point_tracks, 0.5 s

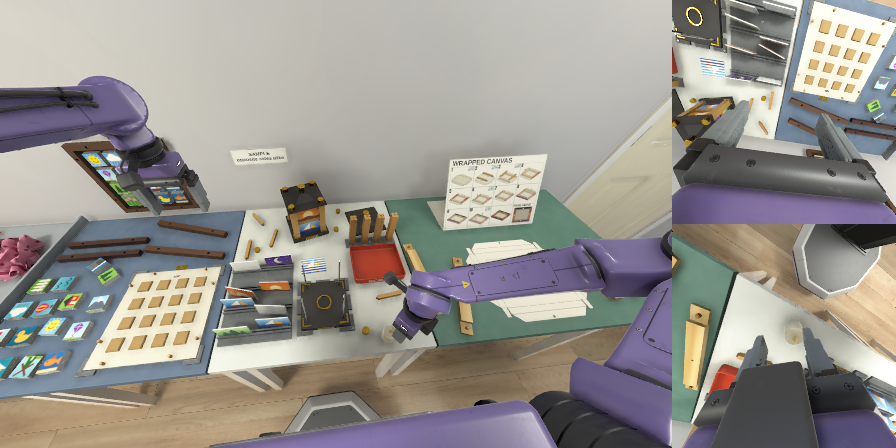R 178 268 580, 0 67 74, -70 53 -49, 52. L -354 -41 511, 0 67 74, -99 8 -8, 94. Base. Camera 701, 0 -67 -74
0: (416.4, 308.5, 0.491)
1: (411.2, 316.5, 0.597)
2: (396.0, 337.6, 0.562)
10: (147.3, 158.4, 0.422)
11: (153.4, 207.1, 0.506)
12: (205.8, 203.2, 0.515)
base: (0.000, 0.000, 0.000)

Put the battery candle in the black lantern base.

0: (406.3, 308.6, 0.510)
1: (400.7, 314.7, 0.619)
2: (390.2, 338.6, 0.578)
10: (147.2, 158.5, 0.422)
11: (153.4, 207.1, 0.506)
12: (205.7, 203.2, 0.515)
